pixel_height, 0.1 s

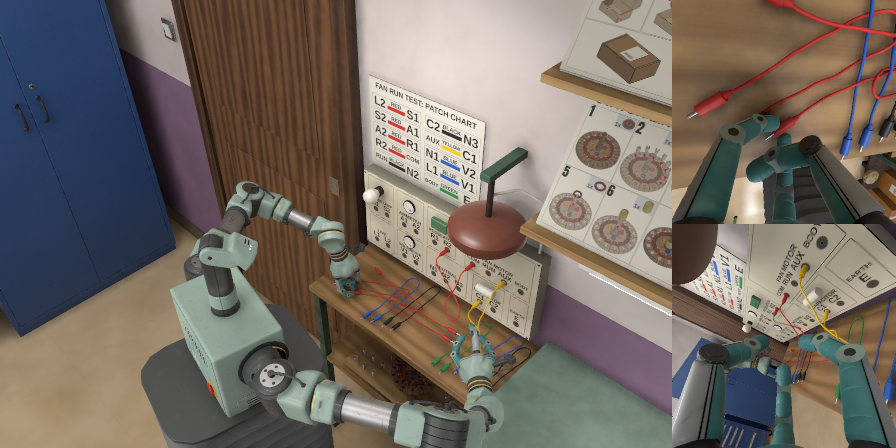R 261 1341 1159, 4 0 100, 0 100 0, 39, tips 0 -28 146, 24 14 146, -24 14 147. L -49 1533 1544, 25 97 -7, 93 -26 -26, 23, tips 0 -29 103, 13 -7 147, -13 -7 147. Base. Camera 1551, -4 63 78, 100 7 0

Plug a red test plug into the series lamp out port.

R471335209500500500501t500500500i500500500m500499499 L353290014500500500481t500500500i490505494m509504495 B500500500
